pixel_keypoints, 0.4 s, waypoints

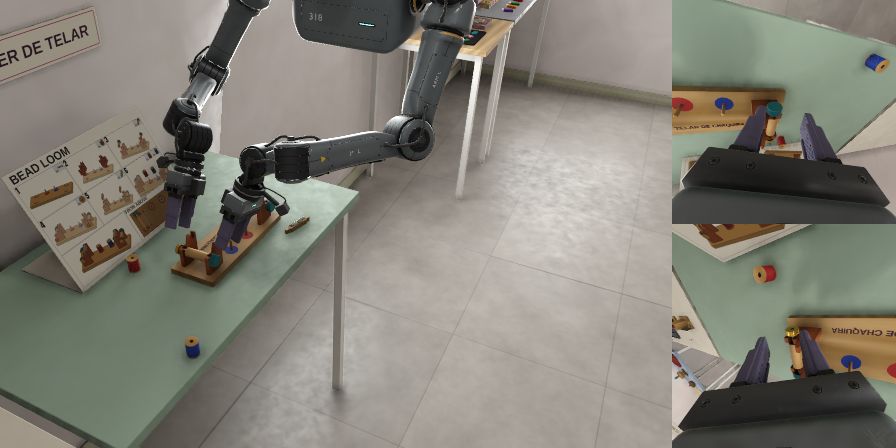R -379 -3 1464, -22 97 12, 36 -4 93, 43. L -245 36 1398, -39 83 40, -39 24 -89, 49. Base. Camera 952, 1 -82 -57

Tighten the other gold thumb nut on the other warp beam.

R352425503334498502350497502 L401456508376527513393513511 B500500500
